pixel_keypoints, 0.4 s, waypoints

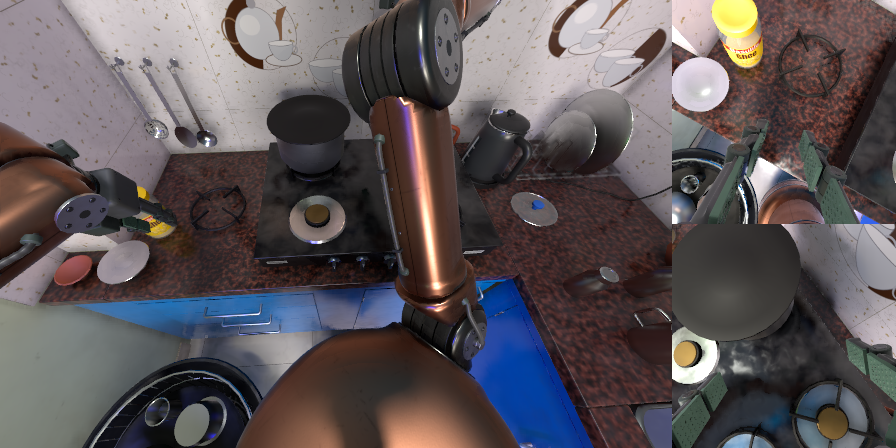R 104 -344 642, -39 42 82, 26 -80 54, 138. L -379 -4 506, -12 22 97, 95 -26 17, 42. Camera 668, 0 -55 -83

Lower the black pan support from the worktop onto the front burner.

R568272636537348584530303577 L273507694332501645308499671
